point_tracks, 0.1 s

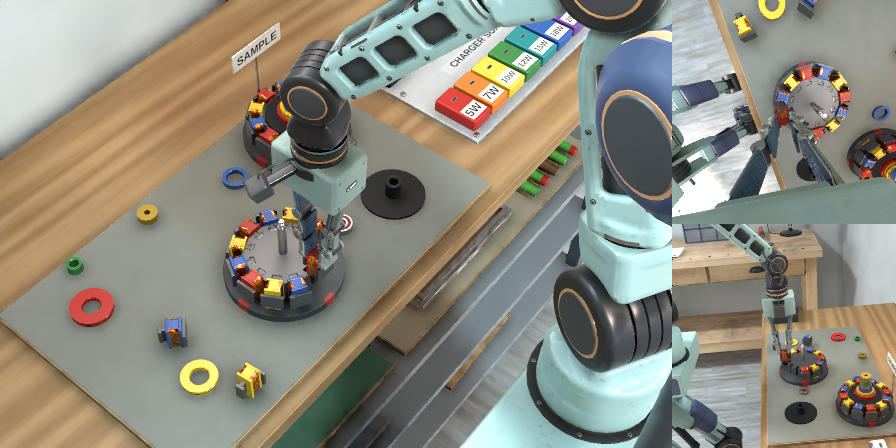R -22 29 1258, -2 62 78, -77 -51 39, 19. Base. Camera 1106, 0 -64 -77
0: (317.7, 183.1, 1.164)
1: (329.0, 254.1, 1.250)
2: (305.2, 237.9, 1.265)
base: (0.000, 0.000, 0.000)

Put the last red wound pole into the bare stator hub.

0: (317.9, 184.4, 1.165)
1: (323.3, 251.1, 1.255)
2: (310.9, 242.8, 1.263)
